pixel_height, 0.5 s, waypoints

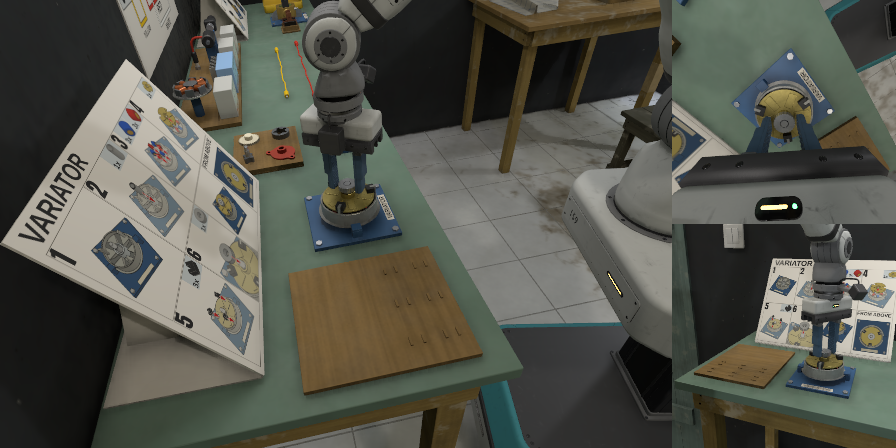R -17 384 542, 1 100 0, 91 -1 -41, 35. Camera 451, -6 66 75, 100 9 0

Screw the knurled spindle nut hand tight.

R346181068500500500465
